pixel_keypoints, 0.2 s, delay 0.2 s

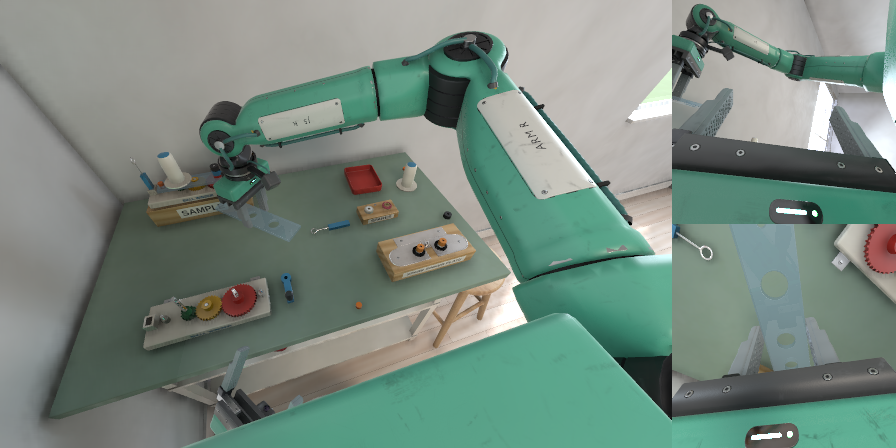R -185 -22 587, -1 66 75, -46 67 -59, 47. L -107 237 389, 36 -93 -12, 80 37 -47, 110. Base. Head -17 48. Camera 545, 0 -67 -75

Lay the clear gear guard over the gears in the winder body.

R367465345394512373385546368 L405826500 B500500500 E501500
